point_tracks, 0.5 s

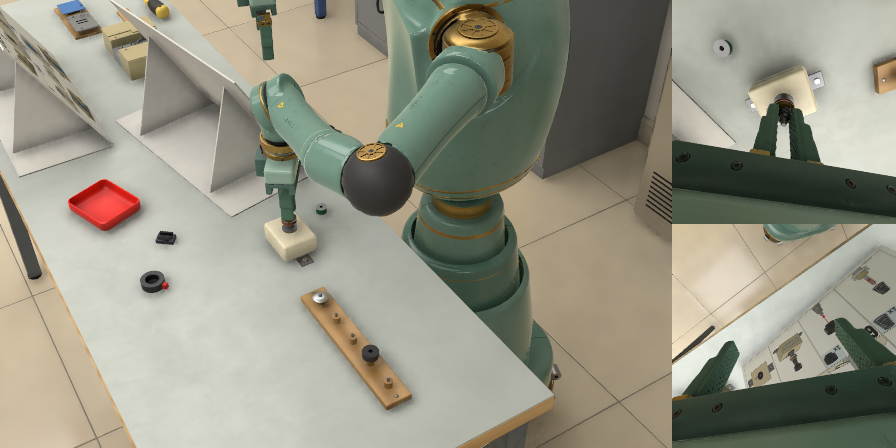R -137 -358 1728, 3 76 65, 16 64 -75, 110. L -80 -26 1503, 4 76 65, -9 65 -76, 14. Base. Camera 1032, -3 -76 -65
0: (258.1, -21.3, 1.650)
1: (260.4, 21.4, 1.777)
2: (267.4, 53.7, 1.679)
10: (282.1, 149.3, 1.426)
11: (286.1, 214.1, 1.491)
12: (288.7, 201.2, 1.516)
base: (0.000, 0.000, 0.000)

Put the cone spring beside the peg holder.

0: (258.2, -21.3, 1.650)
1: (260.4, 21.3, 1.777)
2: (267.4, 53.7, 1.679)
10: (281.5, 143.3, 1.417)
11: (285.7, 207.8, 1.484)
12: (288.0, 196.6, 1.506)
